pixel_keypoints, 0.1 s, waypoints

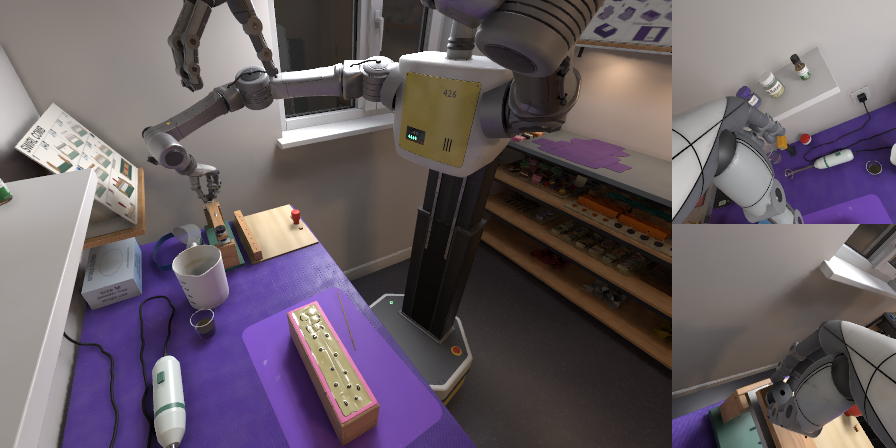R -435 -95 1075, 1 82 58, 40 -53 75, 20, tips 16 33 134, 26 69 135, 7 69 134, -11 47 60. L -149 -218 450, 1 82 58, 74 -39 54, 104, tips 9 10 133, 25 -112 135, 6 -113 135, -11 -113 131. Base. Camera 687, -1 -82 -58

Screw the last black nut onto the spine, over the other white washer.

R364410501369459510377456491t500514496i498492498m500495498r500500500 L376125501 B500500500
